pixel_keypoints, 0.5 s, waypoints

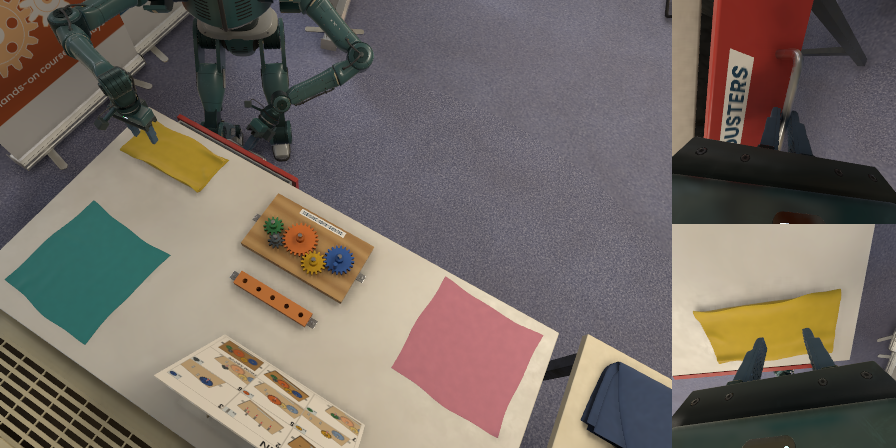R -553 -256 1241, -5 43 90, -91 -39 14, 51. L -313 -259 1500, -62 72 31, 28 -17 94, 12. Base. Camera 1955, 6 -43 -90

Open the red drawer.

R294325500 L451311536433351532431350540 B500500500
